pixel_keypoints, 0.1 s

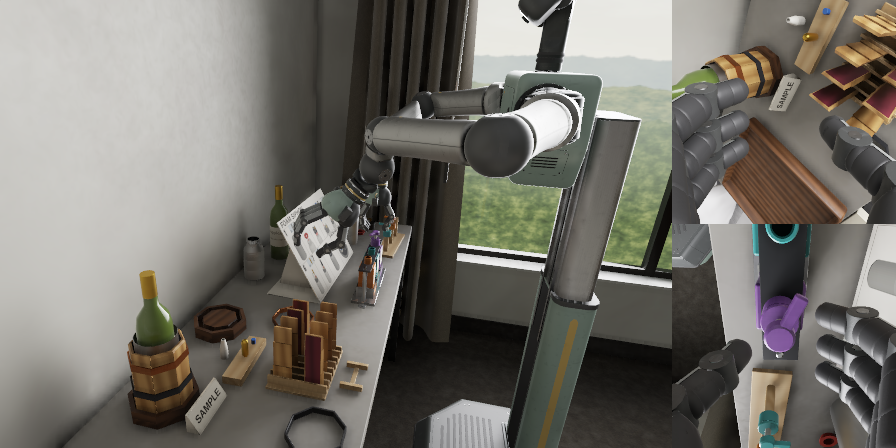R 141 7 1533, -4 93 37, -99 -9 12, 44, tips 0 -32 145, 23 29 147, 0 30 147, -23 29 146. L -59 45 998, -64 73 25, 76 56 33, 48, tips 0 34 145, 23 -32 147, 0 -32 147, -23 -32 147. Base. Camera 1533, 3 -93 -36

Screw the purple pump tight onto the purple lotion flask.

R541453500545500508531502492t500500500i500500500m500500500r500500500 L507470500484538499463516501t500500500m500500500r500500500 B500500500
